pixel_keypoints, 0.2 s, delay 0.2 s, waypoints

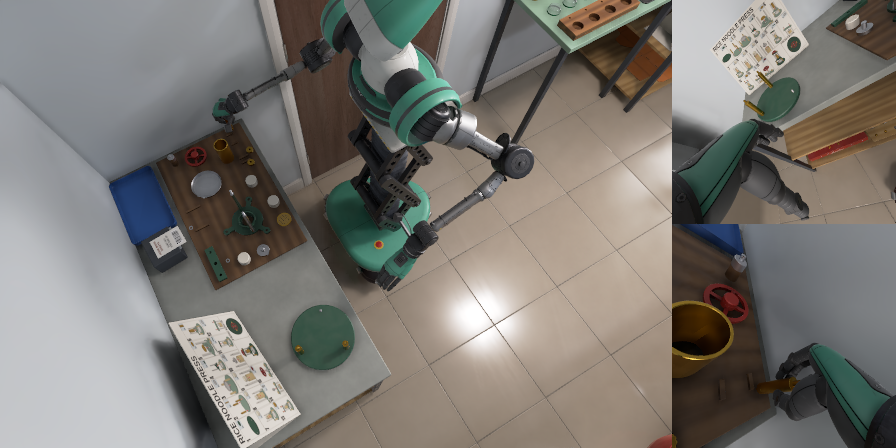R -436 -418 1863, 11 18 98, -96 -22 15, 13, tips 16 35 123, 23 63 125, 7 62 124, -10 43 56, -22 42 51. L 190 155 1542, 6 38 92, 77 -60 20, 96, tips 15 12 123, 21 -106 124, 4 -106 125, -13 -107 122, -28 -104 102. Base. Camera 1609, -5 -39 -92

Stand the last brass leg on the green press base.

R388328476399348479394347477t501512496i499494498m500495498r500501500l501500500 L557551501568551501542584500 B500500500
